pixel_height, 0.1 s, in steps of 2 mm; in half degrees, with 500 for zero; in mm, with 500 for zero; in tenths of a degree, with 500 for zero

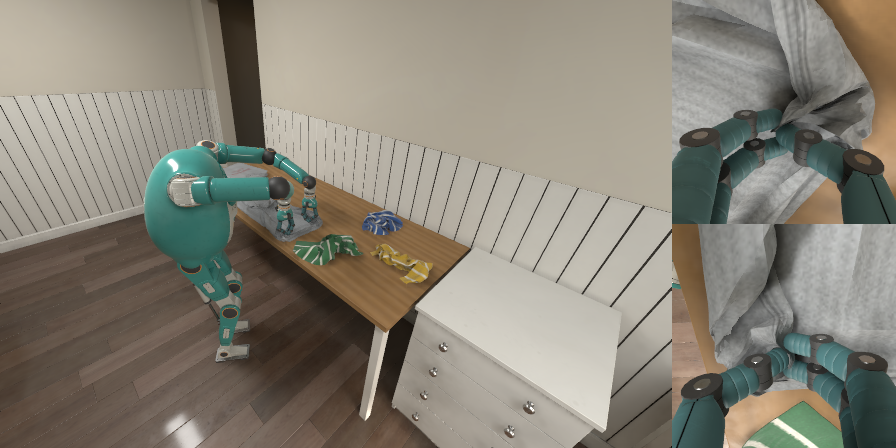R -229 840 1259, 1 100 -1, 71 0 71, 0, tips 0 -4 140, 12 8 144, -12 6 143. L -112 840 1402, 1 100 -1, 94 -1 -33, 0, tips 0 2 140, 12 -9 144, -12 -2 142. Base. Camera 1666, 2 52 85, 100 -5 0

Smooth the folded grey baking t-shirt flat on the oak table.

Rt500515493i500484494m500487495 Lt500485493i500517494m500511496 B500500500
